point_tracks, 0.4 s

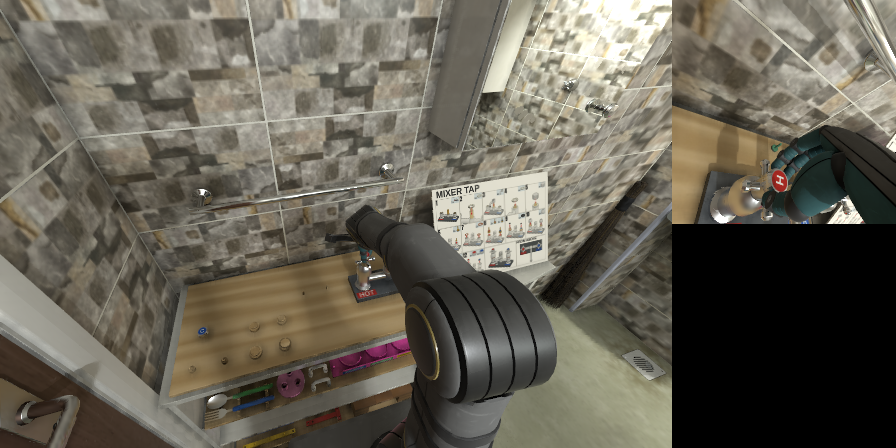R 79 83 712, 0 78 63, 32 -60 74, 21, tips 11 22 104, 20 56 106, 4 56 106. Camera 668, 0 -78 -63
0: (368.1, 218.6, 0.636)
1: (362.5, 259.1, 0.697)
2: (366.2, 248.7, 0.727)
3: (0.011, 0.022, 0.104)
4: (0.020, 0.056, 0.106)
5: (0.004, 0.056, 0.106)

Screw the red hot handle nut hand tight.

0: (365.3, 213.4, 0.623)
1: (359.5, 257.0, 0.678)
2: (364.1, 243.1, 0.718)
3: (0.013, 0.015, 0.104)
4: (0.020, 0.063, 0.105)
5: (0.005, 0.063, 0.105)
